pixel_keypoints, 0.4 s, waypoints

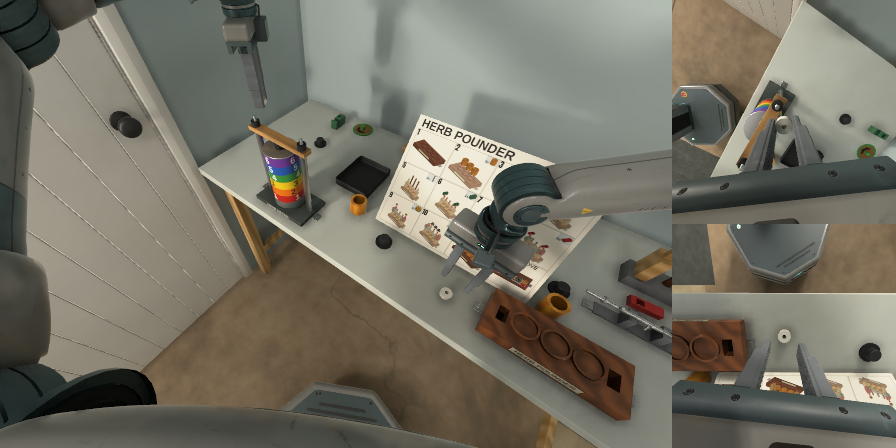R 264 118 584, 0 61 79, -69 -57 44, 44. L -181 -299 645, 0 61 79, -2 -79 61, 27. Base. Head 8 52. Camera 625, 0 -61 -79

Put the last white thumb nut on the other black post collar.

R644535500 L409226494422307491423319499 B500500500
